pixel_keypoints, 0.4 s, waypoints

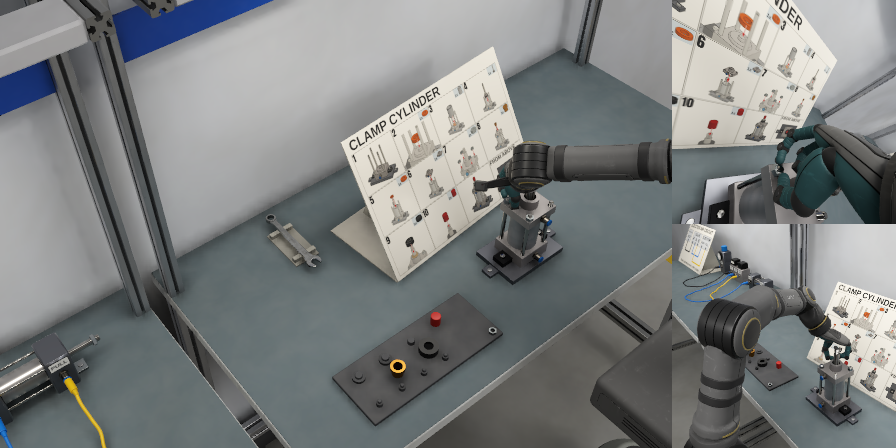R 323 -43 1517, 3 69 72, 13 -72 68, 0, tips 8 29 91, 22 46 92, 6 37 61. Base. Camera 1220, -3 -69 -72

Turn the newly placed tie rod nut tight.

R679392500671470500671459500t507503497i496496497m500500500 B500500500
